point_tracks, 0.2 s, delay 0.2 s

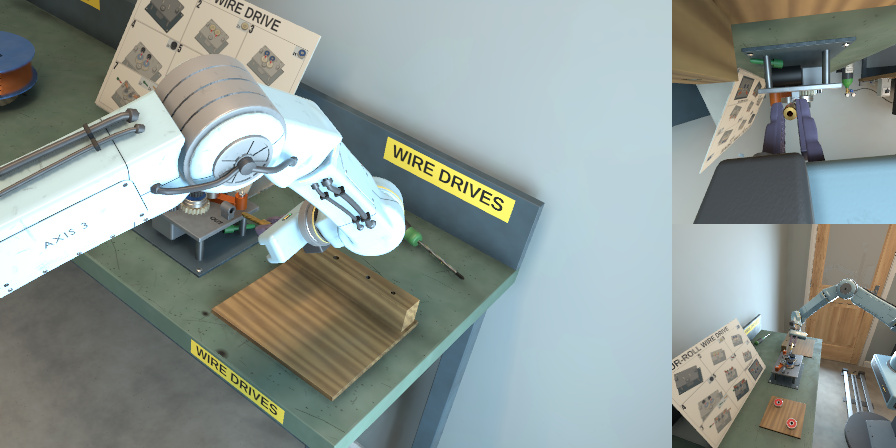R -93 1 1055, -72 5 70, -58 50 -64, 12. Base. Camera 707, 14 -80 -59
0: (329.5, 218.8, 0.972)
1: (278.3, 218.1, 1.066)
2: (264.2, 229.2, 1.045)
base: (0.000, 0.000, 0.000)

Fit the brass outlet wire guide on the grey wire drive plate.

0: (322.8, 223.8, 0.974)
1: (268.3, 223.3, 1.062)
2: (258.8, 228.8, 1.048)
